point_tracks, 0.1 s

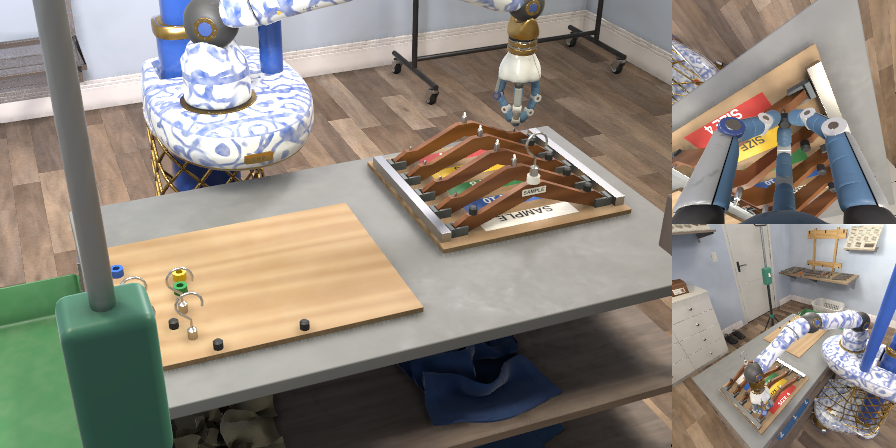R 387 -231 2029, 1 86 51, 76 32 -56, 11, tips 0 -13 146, 12 7 147, -11 7 146. Base. Camera 921, -2 -86 -51
0: (519.5, 63.3, 1.967)
1: (508.5, 114.1, 2.037)
2: (521.0, 117.8, 2.020)
3: (0.000, -0.013, 0.146)
4: (0.012, 0.007, 0.147)
5: (-0.011, 0.007, 0.146)
base: (0.000, 0.000, 0.000)

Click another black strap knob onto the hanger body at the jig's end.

0: (518.9, 66.0, 1.970)
1: (510.1, 117.3, 2.037)
2: (518.2, 119.7, 2.026)
3: (0.000, -0.004, 0.143)
4: (0.001, 0.000, 0.140)
5: (-0.001, 0.001, 0.140)
